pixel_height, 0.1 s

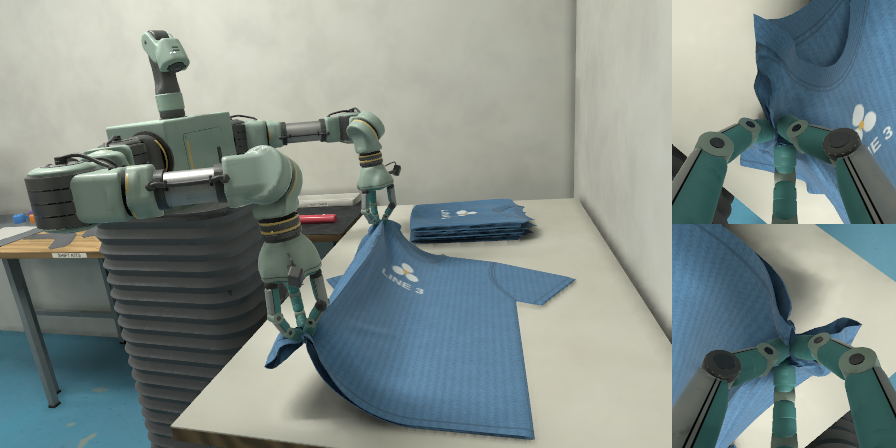R -89 344 667, 8 100 -2, -95 8 30, 5, tips 0 -4 146, 10 8 147, -12 8 145. L 80 342 1211, 8 100 -3, 95 -8 -30, 6, tips 0 3 147, 4 -14 148, -14 -7 141. Base. Camera 471, -3 27 96, 99 12 0

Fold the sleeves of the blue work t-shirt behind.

R307309158499500498517t500524484i470480475m525485481 L385208161500500497514t500475483i470528472m515508491
